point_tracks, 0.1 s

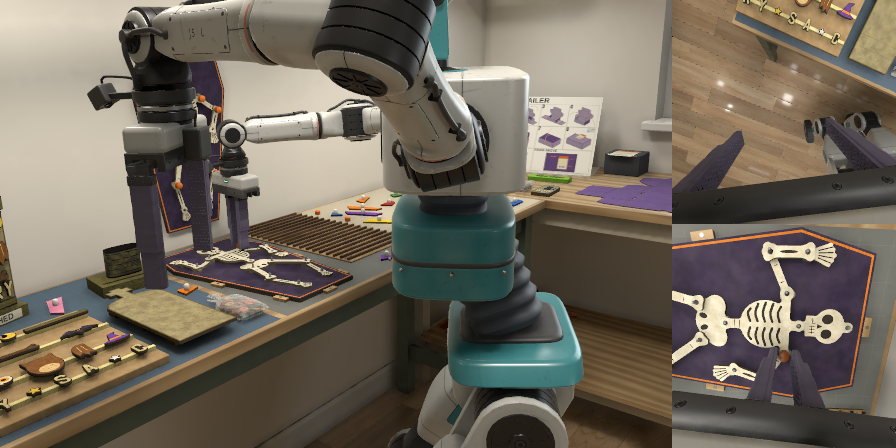R -230 43 1542, 4 96 26, -68 -17 72, 21. L -187 41 782, 4 96 27, 18 -27 95, 128. Base. Camera 478, -4 -96 -27
0: (234.9, 192.0, 1.510)
1: (243.8, 242.7, 1.527)
2: (234.0, 239.4, 1.556)
10: (170.1, 159.0, 0.750)
11: (203.3, 239.2, 0.852)
12: (153.0, 278.4, 0.712)
base: (0.000, 0.000, 0.000)

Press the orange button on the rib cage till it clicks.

0: (234.9, 190.7, 1.509)
1: (244.8, 241.8, 1.523)
2: (232.9, 237.8, 1.559)
10: (170.1, 159.0, 0.750)
11: (203.3, 239.1, 0.852)
12: (153.0, 278.3, 0.712)
